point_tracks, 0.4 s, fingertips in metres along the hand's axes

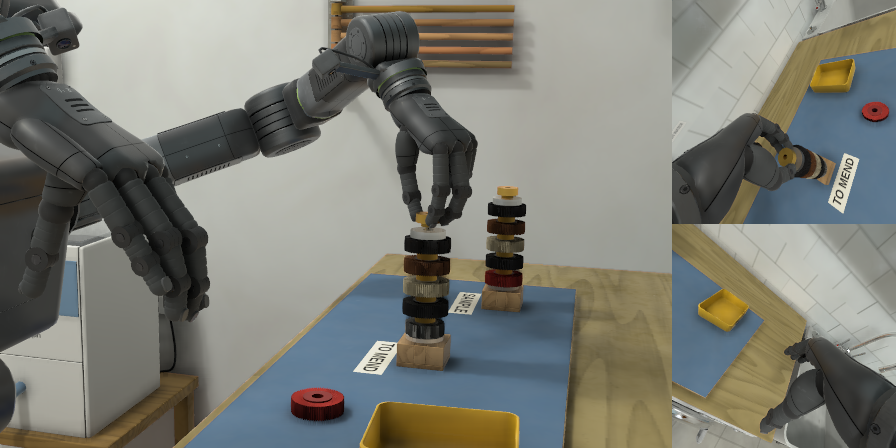R -149 42 594, -1 98 18, 96 6 -26, 96, tips 15 -12 123, 21 106 124, 4 106 125, -13 107 122, -28 104 102. L 106 -13 1041, -1 98 19, -61 -15 78, 20, tips 15 -29 124, 24 -63 125, 6 -65 125, -10 -40 62, -21 -40 56. Camera 1233, 1 -98 -18
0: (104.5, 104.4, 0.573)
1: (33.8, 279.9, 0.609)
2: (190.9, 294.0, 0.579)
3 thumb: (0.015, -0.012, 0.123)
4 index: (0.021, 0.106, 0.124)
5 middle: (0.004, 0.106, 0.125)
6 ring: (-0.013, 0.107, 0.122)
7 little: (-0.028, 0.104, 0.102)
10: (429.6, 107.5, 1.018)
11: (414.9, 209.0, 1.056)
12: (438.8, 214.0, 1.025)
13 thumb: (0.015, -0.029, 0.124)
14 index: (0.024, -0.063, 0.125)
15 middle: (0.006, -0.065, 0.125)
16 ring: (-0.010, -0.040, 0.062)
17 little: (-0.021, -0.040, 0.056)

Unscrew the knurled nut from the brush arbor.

0: (104.6, 105.5, 0.572)
1: (33.9, 280.9, 0.609)
2: (191.0, 295.1, 0.579)
10: (430.4, 107.2, 1.017)
11: (416.3, 211.3, 1.039)
12: (438.0, 211.6, 1.038)
13 thumb: (0.018, -0.054, 0.115)
14 index: (0.021, -0.050, 0.120)
15 middle: (0.005, -0.054, 0.120)
16 ring: (-0.010, -0.041, 0.058)
17 little: (-0.021, -0.040, 0.053)
